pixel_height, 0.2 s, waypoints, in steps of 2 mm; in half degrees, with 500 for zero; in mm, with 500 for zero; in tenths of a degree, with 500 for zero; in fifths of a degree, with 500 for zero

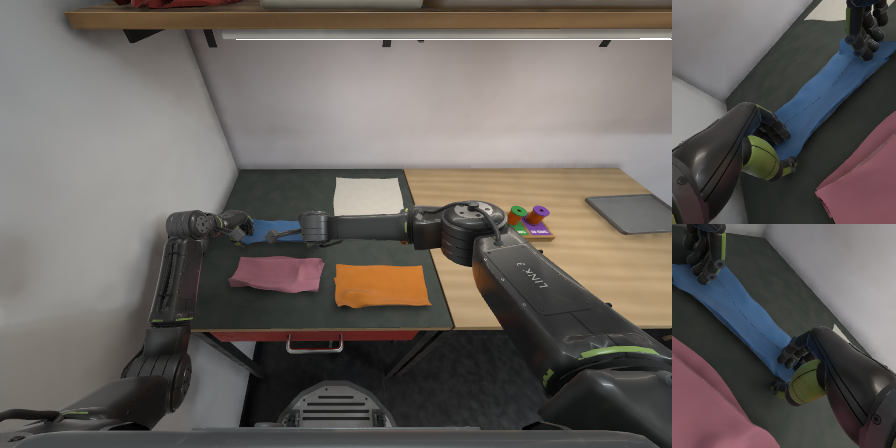R -85 578 447, -2 100 8, -24 -9 97, 26, tips 15 26 124, 21 67 125, 4 67 125, -12 68 121, -28 70 110. L -280 578 449, 2 100 7, -24 8 -97, 26, tips 15 -26 124, 21 -67 125, 4 -68 125, -13 -68 122, -28 -70 109. Base. Head 0 49. Camera 1414, 0 75 66, 100 0 0

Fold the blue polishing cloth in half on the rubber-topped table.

R308238417500500500496t501506499i500499500m500498499r500495500l500495500 L245237417500500500495t500493499i500503499m500501500r500505500l500505500 B500500500
